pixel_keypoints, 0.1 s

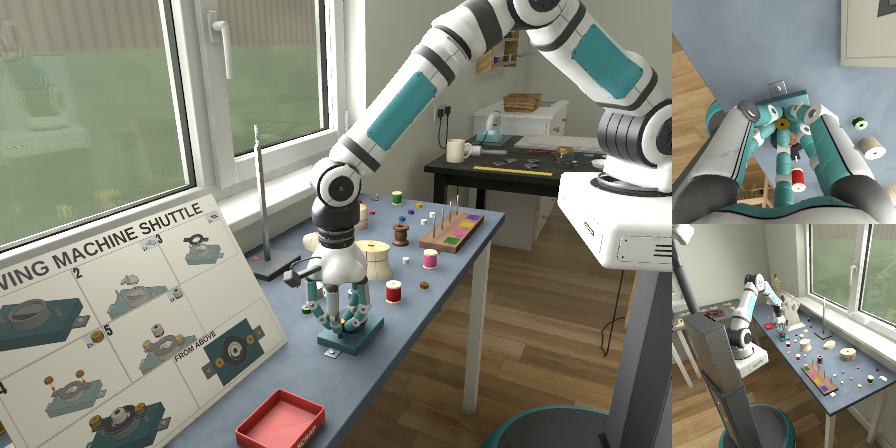R 5 169 840, 3 94 35, 17 -35 92, 14, tips 0 -17 147, 14 -4 148, 8 9 151, -10 12 146, -18 -6 147. Base. Camera 506, -3 -94 -35

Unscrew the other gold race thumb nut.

R501550500504647507501639492t500508495i485504492m491487488r507491494l511504494 B500500500
